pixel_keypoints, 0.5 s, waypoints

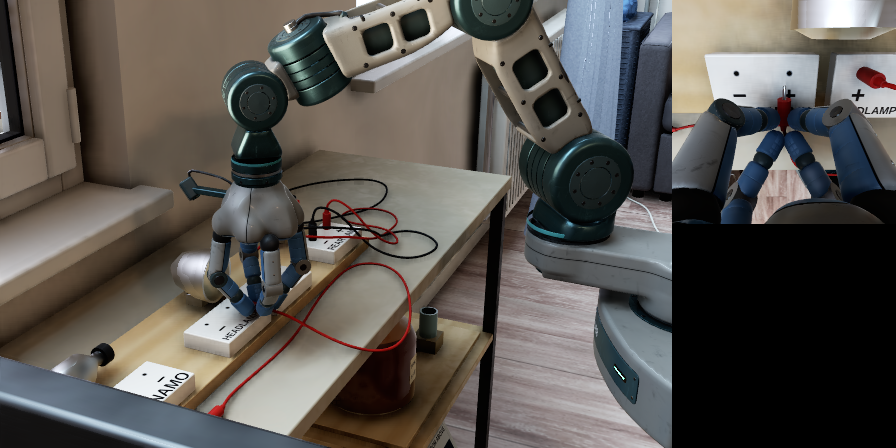R -93 95 1139, 0 93 37, 94 -13 32, 13, tips 0 -18 157, 18 0 157, 0 13 155, -12 0 154. Base. Camera 576, 0 -93 -37

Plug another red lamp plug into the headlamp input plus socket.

R422485502410622501439615502t500501500i498500499m500503502r496500502
